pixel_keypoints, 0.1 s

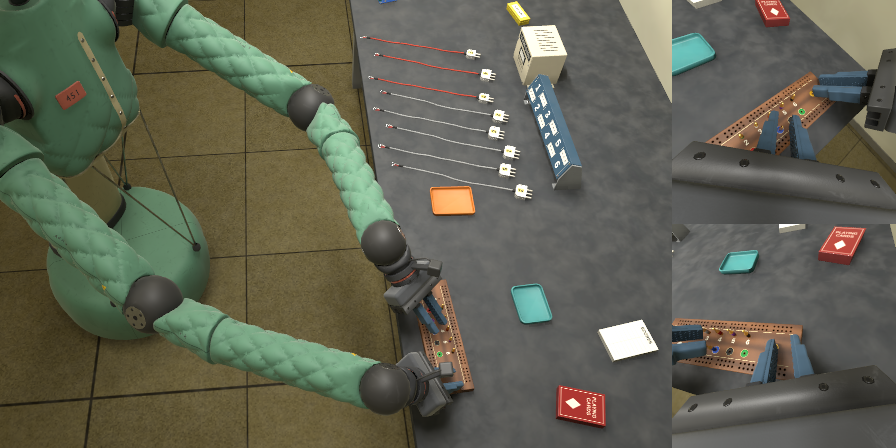R 230 306 1297, 69 9 72, 43 75 -51, 20. L 205 202 1338, 54 80 28, -68 60 -42, 17. Camera 2075, 1 -56 -83

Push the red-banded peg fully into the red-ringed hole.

R578738504608719505619745505 L577574498600652497612635496
